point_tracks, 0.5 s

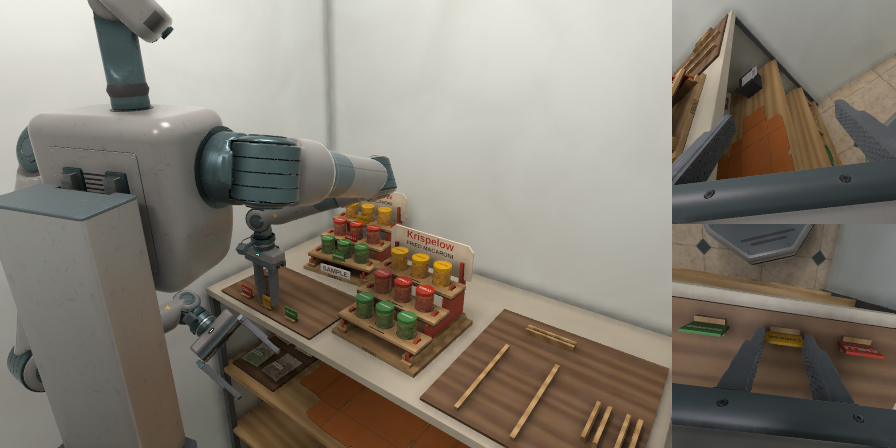R -202 219 1334, 2 93 38, -75 -24 62, 48. L -198 367 1115, 78 57 -27, -63 70 -34, 128. Base. Camera 1629, -2 -92 -38
0: (264.0, 260.6, 1.289)
1: (274.7, 300.7, 1.313)
2: (259.7, 292.9, 1.355)
10: (221.2, 339.8, 1.148)
11: (234.3, 395.3, 1.090)
12: (275.4, 347.0, 1.140)
base: (0.000, 0.000, 0.000)

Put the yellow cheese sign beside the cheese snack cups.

0: (267.0, 246.0, 1.264)
1: (276.8, 286.6, 1.291)
2: (263.3, 280.0, 1.328)
10: (221.2, 339.8, 1.148)
11: (234.3, 395.3, 1.090)
12: (275.4, 347.0, 1.141)
